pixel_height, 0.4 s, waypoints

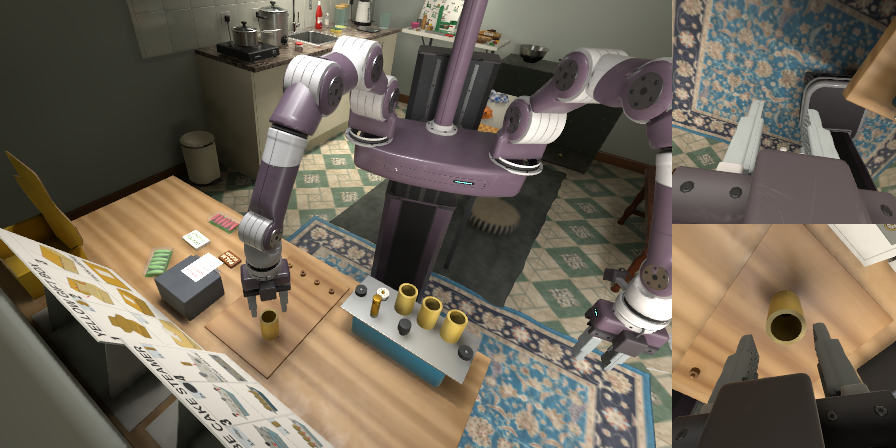R -110 638 467, 0 100 0, -97 0 -26, 54. L 523 573 336, 0 100 0, -93 0 37, 38. Base. Camera 746, 4 64 77, 100 -6 0

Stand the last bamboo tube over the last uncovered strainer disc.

R268317065500500500500 L593355172 B500500500
